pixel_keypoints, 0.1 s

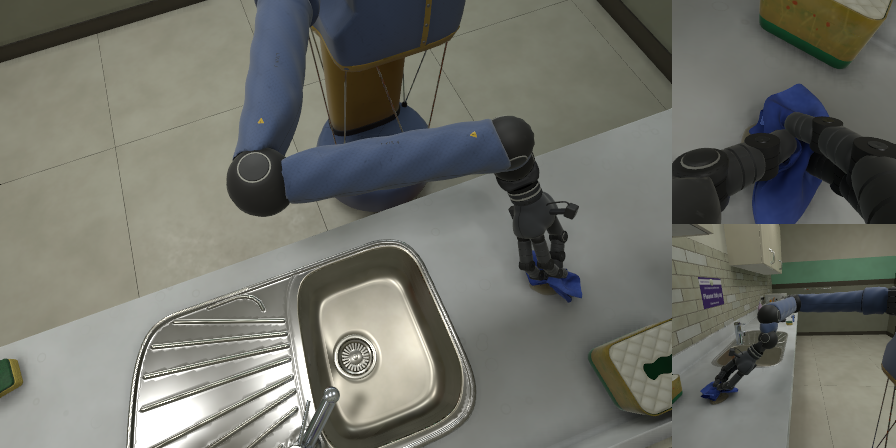R 471 88 858, 51 79 34, -69 61 -40, 0, tips 0 -2 175, 15 10 180, -15 27 175. Camera 1727, -6 -38 -92

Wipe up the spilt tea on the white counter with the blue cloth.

R698503517720562517714574514t500526483i500470485m500496499
